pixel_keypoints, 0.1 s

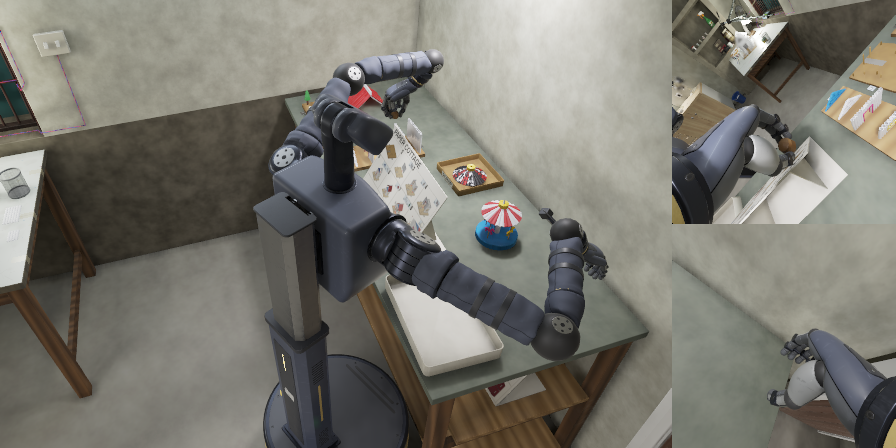R 653 131 1430, 3 73 68, 95 -23 21, 60, tips 15 9 124, 21 84 125, 4 85 125, -13 84 122, -28 87 109. L 205 -380 1816, 2 74 68, 100 -2 -1, 17, tips 15 -32 124, 23 -64 125, 6 -63 125, -10 -43 56, -22 -41 51. Base. Camera 1273, -3 -74 -68

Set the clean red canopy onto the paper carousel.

R751524499724577499751564500t500500500i500500500m500500500r500500500l501500500 L560286500561334500555334500t501483495i498509498m500507497r500500500l500500500 B500500428
